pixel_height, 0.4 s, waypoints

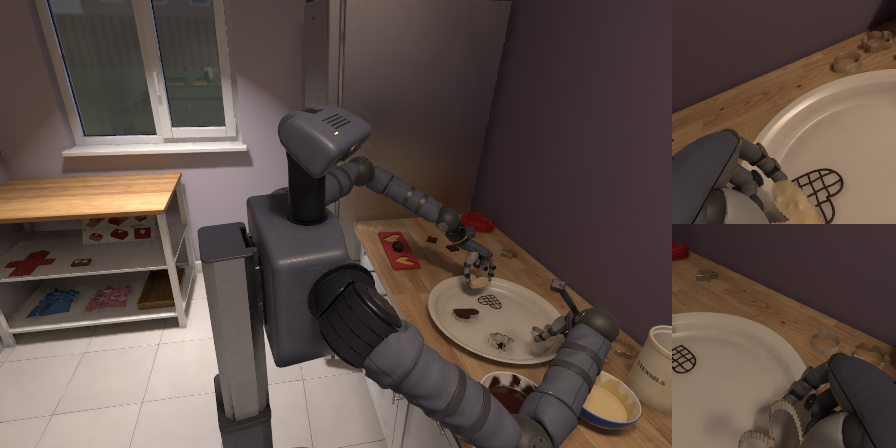R 558 677 749, -30 85 44, 83 0 56, 39, tips 14 9 125, 15 82 125, 6 45 63, -10 43 56, -22 42 51. L 474 696 1008, 7 95 -31, -98 0 -21, 39, tips 15 -8 124, 15 -80 125, 7 -45 63, -10 -43 56, -22 -42 51. Base. Camera 764, 1 45 89, 100 -2 0

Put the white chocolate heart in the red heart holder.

R533318055500500500485t505537492i505464491m500500500r500500500l500500500 L455263067500534500485t501488500i501512499m500500500r500501500l501500500 B500500500
